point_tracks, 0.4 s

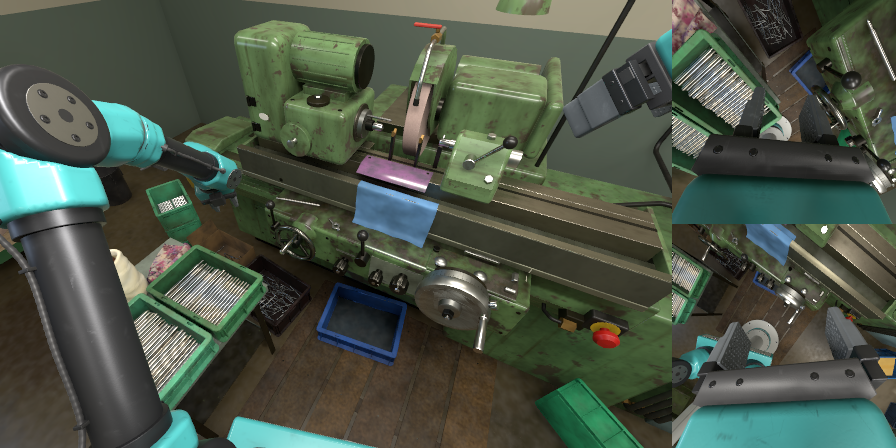R 312 -128 317, -8 18 98, 96 -26 12, 94. L -330 -64 871, 2 44 90, 95 -29 13, 44. Camera 864, 0 -71 -71
0: (804.5, 4.0, 0.199)
1: (577.0, 116.5, 0.310)
2: (664.7, 94.2, 0.324)
10: (208.3, 178.1, 0.764)
11: (235.2, 198.5, 0.875)
12: (213.7, 204.5, 0.867)

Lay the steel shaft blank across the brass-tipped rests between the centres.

0: (804.7, 4.0, 0.199)
1: (577.0, 116.5, 0.310)
2: (664.7, 94.2, 0.324)
10: (222.3, 166.2, 0.778)
11: (250.3, 185.2, 0.890)
12: (230.4, 196.9, 0.878)
